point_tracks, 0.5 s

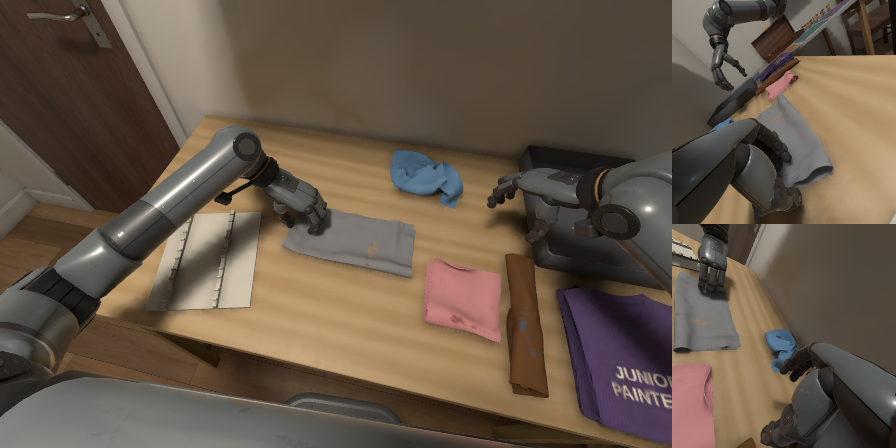R 330 -12 570, -1 55 84, -43 -76 49, 72, tips 17 2 124, 28 91 125, 6 91 124, -17 91 121. L -74 2 684, 8 59 81, -97 -15 20, 34, tips 16 -16 124, 25 -68 125, 6 -67 124, -14 -67 121. Base. Head 8 55. Camera 580, 0 -57 -82
0: (551.6, 172.0, 0.469)
1: (531.4, 235.7, 0.547)
2: (496.0, 198.4, 0.593)
3: (0.017, 0.002, 0.124)
4: (0.028, 0.091, 0.125)
5: (0.006, 0.091, 0.124)
6: (-0.017, 0.091, 0.121)
10: (291.4, 187.2, 0.587)
11: (290.2, 222.0, 0.689)
12: (313.3, 225.7, 0.679)
13: (0.016, -0.016, 0.124)
14: (0.025, -0.068, 0.125)
15: (0.006, -0.067, 0.124)
16: (-0.014, -0.067, 0.121)
base: (0.000, 0.000, 0.000)
head: (0.139, 0.961)

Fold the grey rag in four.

0: (551.4, 171.9, 0.470)
1: (531.3, 235.5, 0.548)
2: (495.9, 198.3, 0.593)
4: (0.027, 0.091, 0.125)
6: (-0.016, 0.090, 0.121)
10: (293.6, 189.0, 0.590)
11: (296.6, 224.2, 0.690)
12: (311.7, 226.5, 0.683)
13: (0.017, -0.027, 0.123)
14: (0.025, -0.059, 0.125)
15: (0.006, -0.057, 0.124)
16: (-0.014, -0.057, 0.121)
